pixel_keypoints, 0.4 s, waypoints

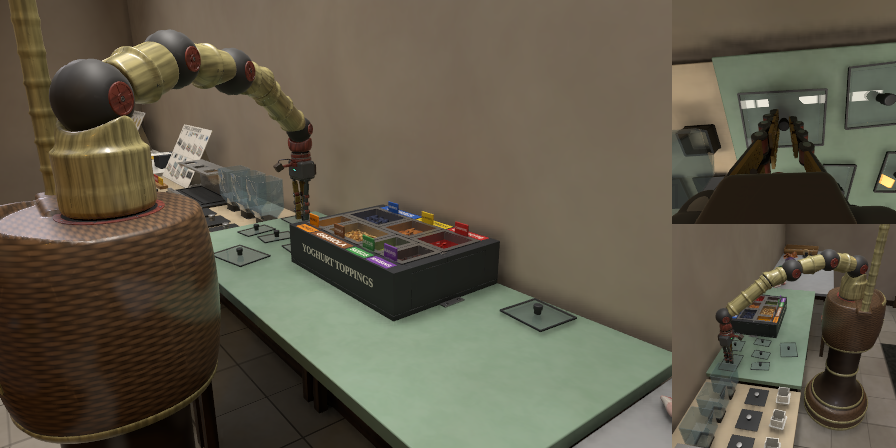R -107 -35 1701, 3 96 29, 53 23 -82, 16. Base. Camera 491, -3 -96 -29

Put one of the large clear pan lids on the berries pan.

R478380432479436430482439437 B500500500
